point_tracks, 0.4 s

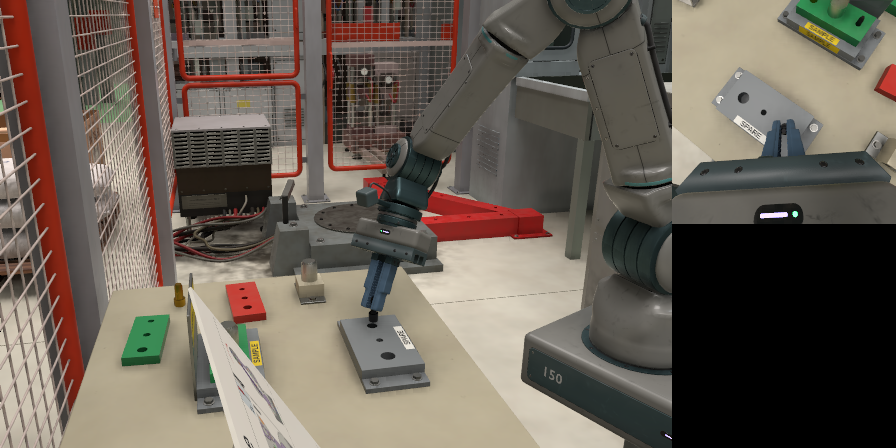R 57 119 962, -29 95 -7, -78 -19 60, 8. Base. Camera 483, -1 -95 -32
0: (394.3, 225.8, 0.971)
1: (379.6, 303.0, 0.954)
2: (365.0, 298.2, 0.971)
base: (0.000, 0.000, 0.000)

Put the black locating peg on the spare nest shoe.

0: (393.2, 234.3, 0.973)
1: (376.5, 310.8, 0.958)
2: (365.7, 307.1, 0.971)
